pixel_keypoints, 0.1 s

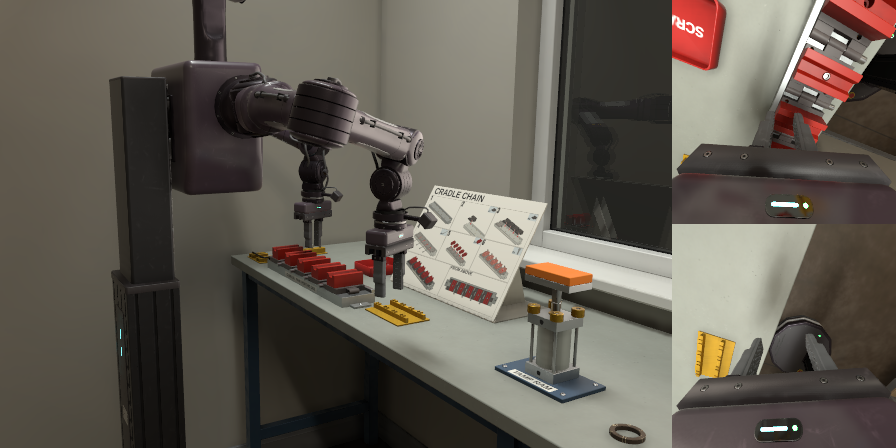R 106 125 1257, 0 99 17, -58 14 -81, 59. L -66 54 1831, -1 98 17, -68 12 -72, 26. Base. Camera 471, 0 -98 -17

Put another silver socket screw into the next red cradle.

R553504500 L476462524472524523481520525 B500500500
